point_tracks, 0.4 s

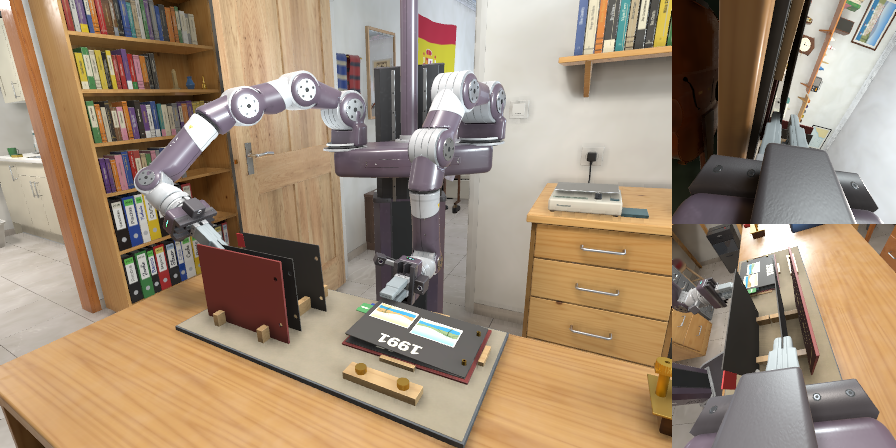R -239 52 804, 73 63 -27, -55 30 -78, 1. L 106 152 792, -54 28 -80, 2 -94 -34, 13. Base. Camera 415, -6 -96 -29
0: (182.5, 212.0, 0.837)
1: (222.8, 246.3, 0.812)
2: (214.8, 249.9, 0.796)
10: (409.7, 275.2, 0.888)
11: (387.5, 290.7, 0.787)
12: (386.5, 304.9, 0.798)
base: (0.000, 0.000, 0.000)

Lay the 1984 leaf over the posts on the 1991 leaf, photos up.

0: (183.1, 185.9, 0.811)
1: (224.4, 220.7, 0.787)
2: (216.5, 223.7, 0.771)
10: (398.5, 271.4, 0.904)
11: (375.4, 286.3, 0.803)
12: (374.6, 300.2, 0.814)
